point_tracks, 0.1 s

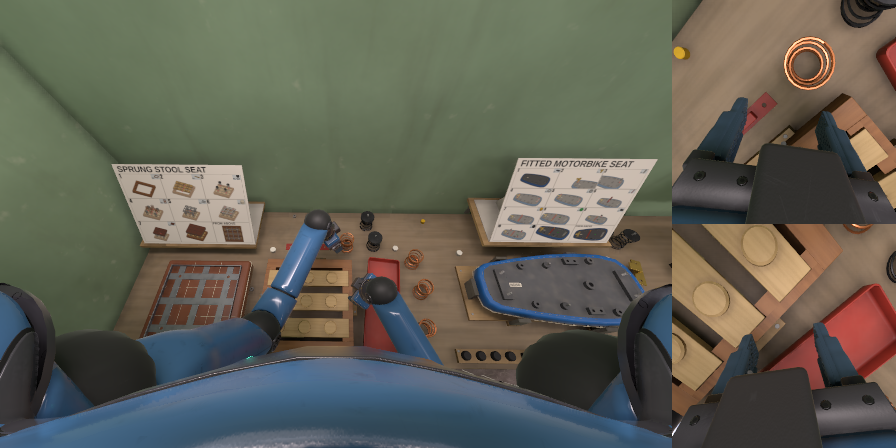R 75 221 826, -17 24 96, 58 -76 29, 62. L -15 63 920, 16 30 94, 58 74 -34, 76. Base. Head 0 58. Camera 914, 0 -53 -85
0: (368.2, 290.0, 0.712)
1: (350.6, 299.8, 0.814)
2: (364.4, 279.2, 0.838)
10: (324.4, 231.1, 0.807)
11: (338.5, 249.9, 0.904)
12: (323.6, 230.1, 0.936)
base: (0.000, 0.000, 0.000)
head: (0.001, 1.012)

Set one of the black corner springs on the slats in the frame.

0: (380.7, 290.8, 0.716)
1: (361.5, 297.8, 0.823)
2: (377.3, 279.2, 0.842)
10: (340.3, 228.7, 0.801)
11: (354.5, 246.5, 0.898)
12: (336.2, 229.0, 0.930)
